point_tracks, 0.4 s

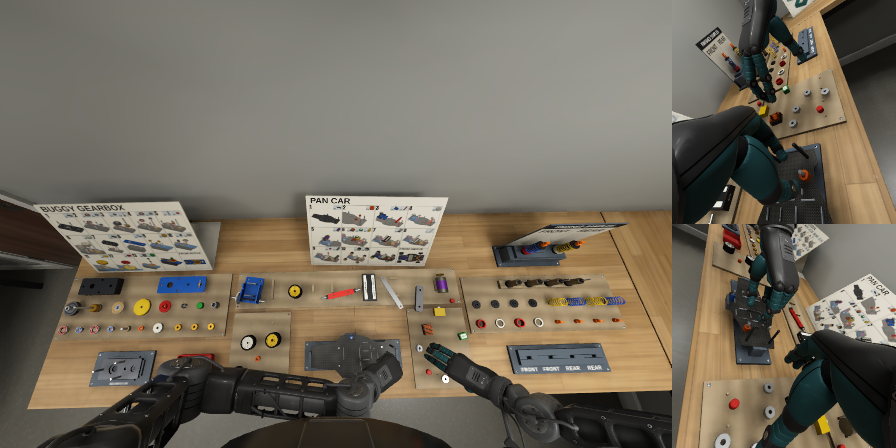R 313 406 677, -1 35 94, -82 -53 20, 96, tips 15 -12 123, 21 106 124, 4 106 125, -13 107 122. L 135 416 695, 1 35 94, -90 40 -14, 16, tips 15 -25 124, 15 -69 125, 6 -43 74, -10 -40 66. Base. Head 0 69. Camera 887, 0 -36 -93
0: (468.6, 377.8, 0.564)
1: (465.3, 380.8, 0.665)
2: (427.6, 354.0, 0.688)
3: (0.015, -0.012, 0.123)
4: (0.021, 0.106, 0.124)
5: (0.004, 0.106, 0.125)
6: (-0.013, 0.107, 0.122)
10: (390.5, 377.4, 0.582)
11: (376.3, 369.9, 0.692)
12: (387.3, 363.8, 0.698)
13: (0.015, -0.025, 0.124)
14: (0.015, -0.069, 0.125)
15: (0.006, -0.043, 0.074)
16: (-0.010, -0.040, 0.066)
base: (0.000, 0.000, 0.000)
head: (-0.002, 1.201)

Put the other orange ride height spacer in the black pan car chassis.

0: (468.0, 377.8, 0.565)
1: (464.7, 380.8, 0.666)
2: (427.1, 354.0, 0.688)
10: (350.9, 375.3, 0.590)
11: (341.6, 369.8, 0.699)
12: (355.7, 360.6, 0.707)
13: (0.015, -0.017, 0.124)
14: (0.015, -0.077, 0.125)
15: (0.006, -0.044, 0.074)
head: (-0.005, 1.201)
